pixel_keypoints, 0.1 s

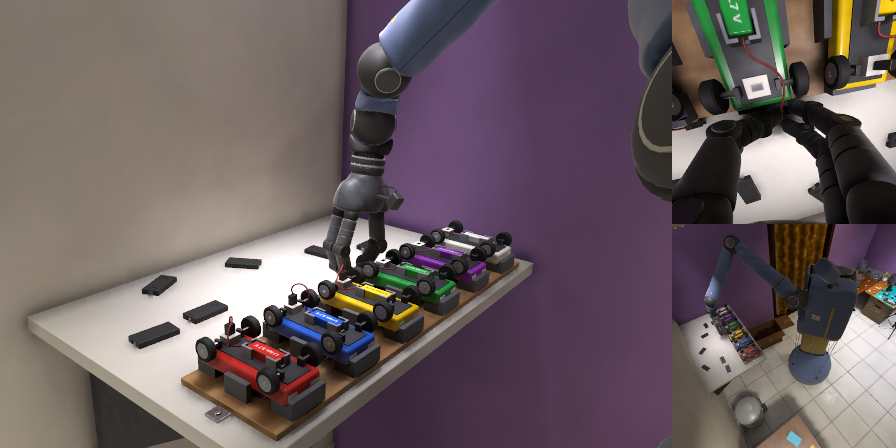R 31 84 1032, -12 97 19, -77 3 -64, 1, tips 0 -13 176, 15 13 178, -15 8 178. Base. Camera 1231, 3 -95 -31

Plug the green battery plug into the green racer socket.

R525468499520565497513567501t500503500i500498499m500498499 B500500500
